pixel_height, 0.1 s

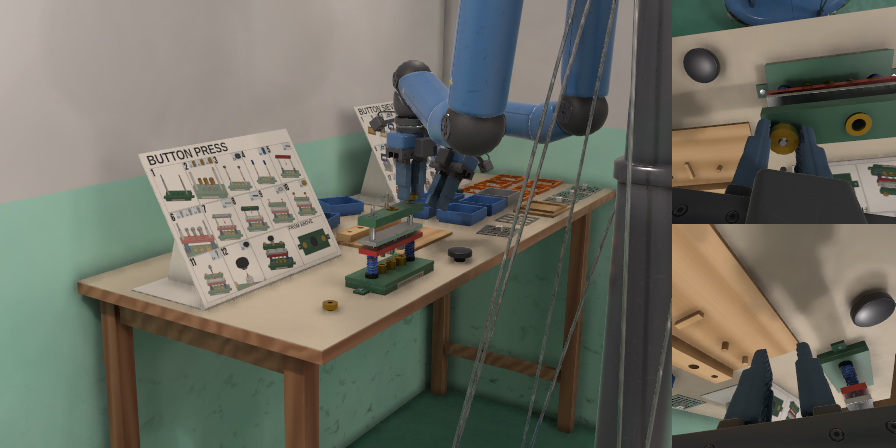R 227 403 1780, -40 86 -31, 62 0 -78, 25. L 149 340 1596, 0 100 0, -80 0 -61, 26. Base. Camera 502, 0 25 97, 100 0 0

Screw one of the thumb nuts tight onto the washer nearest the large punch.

R436202099 L409192161500522500515 B500500500
